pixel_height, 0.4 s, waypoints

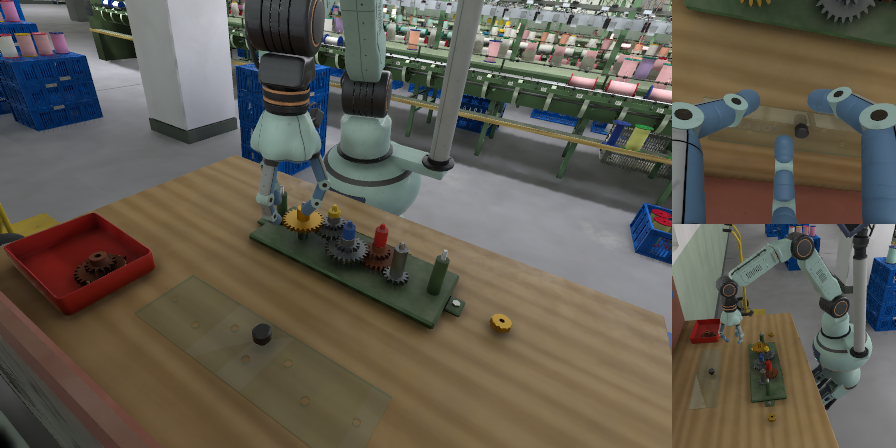R -55 284 468, 0 100 1, 60 1 -80, 45, tips 0 -31 146, 26 15 147, -26 15 147. Base. Camera 446, 4 55 83, 100 -8 0

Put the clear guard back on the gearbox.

R269251140499575500499t500500500i500500500m500500500 B500500500
